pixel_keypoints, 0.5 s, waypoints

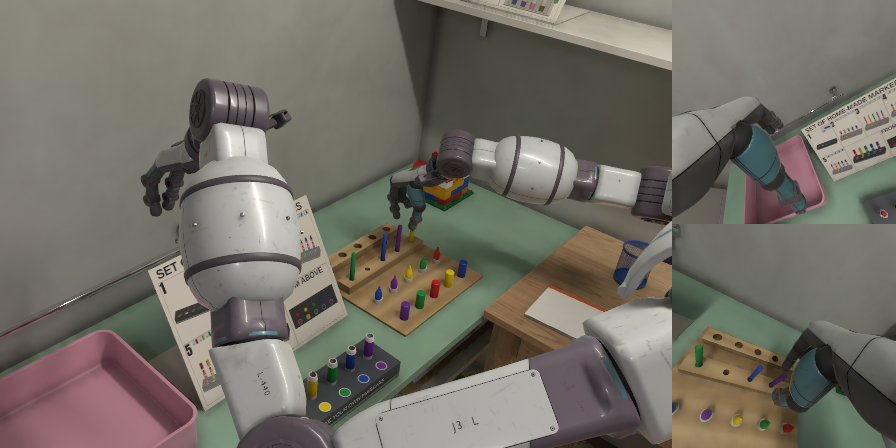R 171 -16 1705, -5 84 54, -58 -46 67, 21, tips 21 29 153, 22 87 155, 8 54 93. L -224 -7 1074, -5 84 54, 77 38 -52, 119, tips 22 14 152, 30 -130 154, 6 -130 154. Base. Camera 1050, 6 -84 -54

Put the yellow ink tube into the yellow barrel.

R584412544583477544574469540t500499501i500500500m500500500 L352389500387517500329467500 B500500500
